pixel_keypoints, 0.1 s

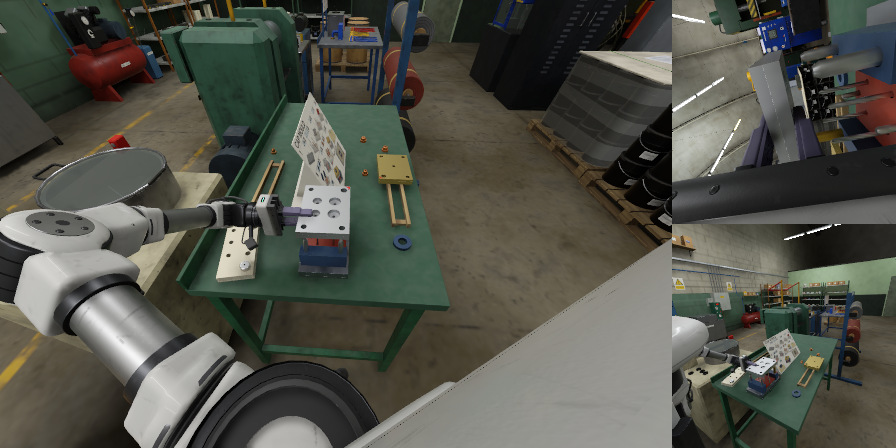R -73 -17 626, 100 4 -5, 1 68 74, 22. Base. Head -26 47. Camera 605, 0 -68 -73

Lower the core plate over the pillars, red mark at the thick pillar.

R426488500471485511472494485 B500500500
